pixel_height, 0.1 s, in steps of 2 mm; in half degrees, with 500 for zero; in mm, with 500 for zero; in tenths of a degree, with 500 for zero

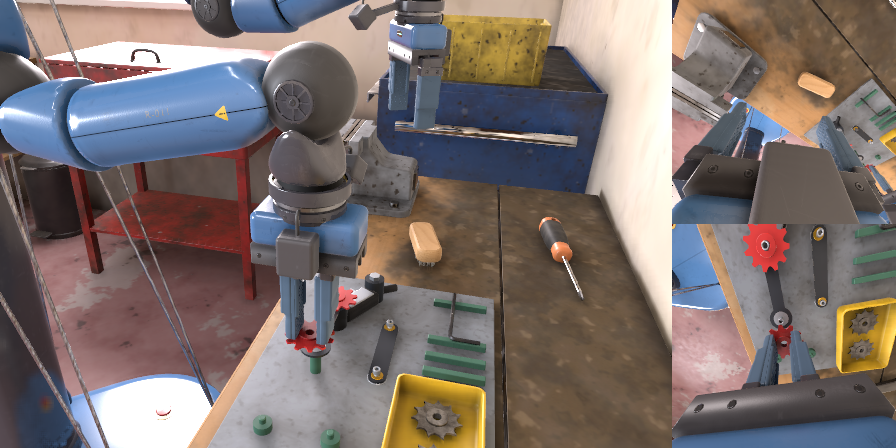R -19 318 422, 0 100 0, 97 0 -25, 20. L 113 200 782, 0 100 0, 25 0 -97, 94. Base. Camera 1202, 1 45 90, 100 -2 0

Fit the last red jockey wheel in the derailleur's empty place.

R313321439500500500480 L409109501 B500500500
